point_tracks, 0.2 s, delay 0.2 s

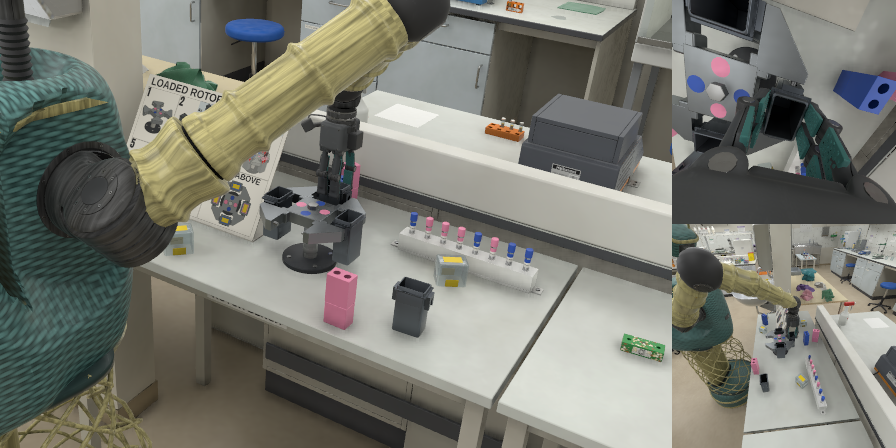R -1 -86 1741, -8 90 42, 50 -33 80, 45. Base. Camera 881, 7 -88 -46
0: (338.9, 131.0, 1.690)
1: (326.8, 187.8, 1.715)
2: (341.7, 179.0, 1.767)
base: (0.000, 0.000, 0.000)

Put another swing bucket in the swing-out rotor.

0: (338.9, 137.7, 1.697)
1: (327.9, 193.6, 1.725)
2: (340.7, 185.9, 1.771)
